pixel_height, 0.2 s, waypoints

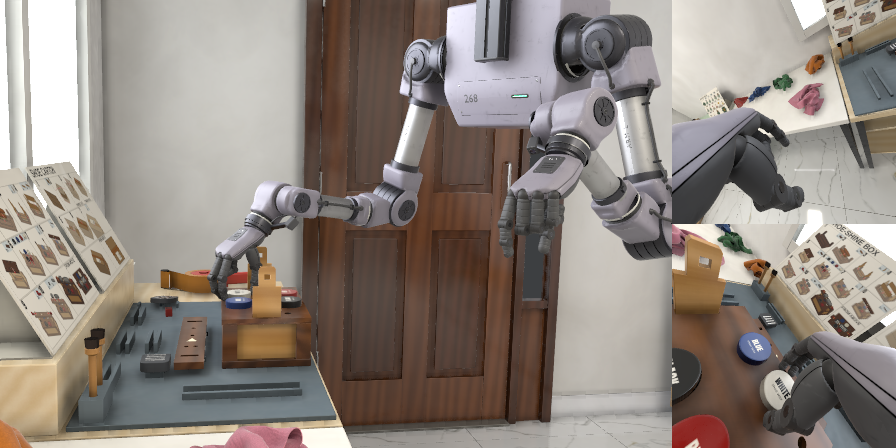R -202 319 1432, 0 100 -1, -78 0 -63, 58, tips 15 9 124, 24 83 126, 5 82 125, -12 41 59, -27 39 53. L 285 144 990, 0 100 0, 77 0 63, 38, tips 15 -10 124, 24 -82 125, 5 -44 74, -11 -40 66, -27 -38 59. Base. Camera 438, 0 12 99, 100 -2 0

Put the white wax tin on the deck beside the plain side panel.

R234283140500501500467t501524497i499487499m500488498r500499504l500499504 L527246294501501500501t499500500i500500500m500500500r500500499l500500500 B500500500
